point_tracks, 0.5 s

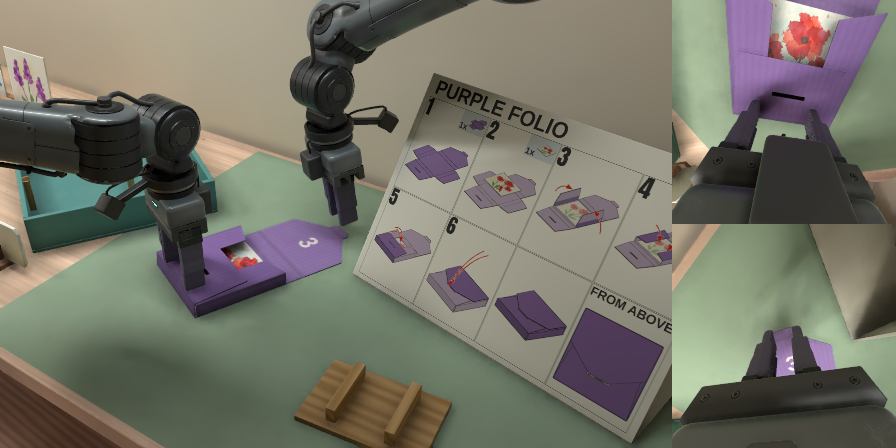R 10 -21 1080, 14 81 57, 43 47 -77, 24. L -210 57 970, 0 84 55, 53 46 -71, 64. Base. Camera 1393, 0 -84 -54
0: (330.5, 141.0, 1.011)
1: (335.6, 203.1, 1.097)
2: (348.2, 216.2, 1.063)
10: (171.5, 189.0, 0.904)
11: (194.2, 280.2, 0.940)
12: (171.0, 249.4, 0.999)
base: (0.000, 0.000, 0.000)

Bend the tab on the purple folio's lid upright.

0: (337.9, 158.1, 1.031)
1: (346.0, 214.6, 1.121)
2: (358.3, 228.5, 1.087)
10: (170.4, 195.0, 0.907)
11: (193.0, 285.8, 0.942)
12: (170.1, 254.6, 1.002)
